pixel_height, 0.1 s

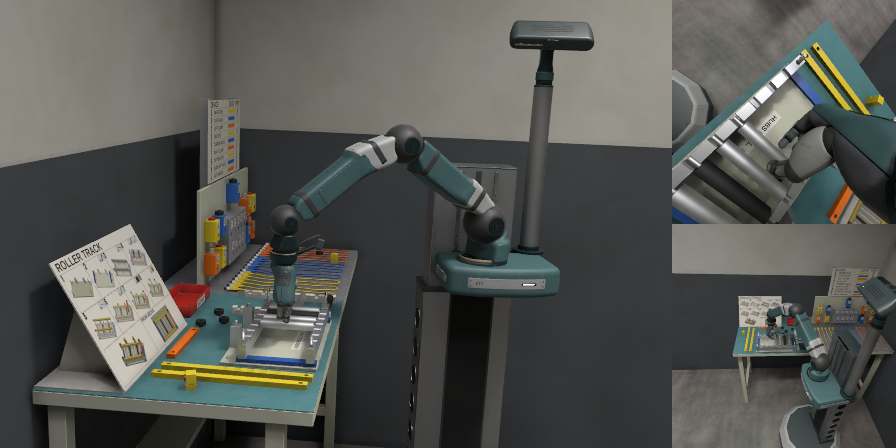R -98 545 1644, 0 81 59, -6 59 -81, 13, tips 15 27 124, 15 67 125, 7 44 74. Base. Camera 628, 1 19 98, 100 -4 0

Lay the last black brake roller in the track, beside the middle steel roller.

R286309088500500500501t500500500i500500500m500500499 B500500500
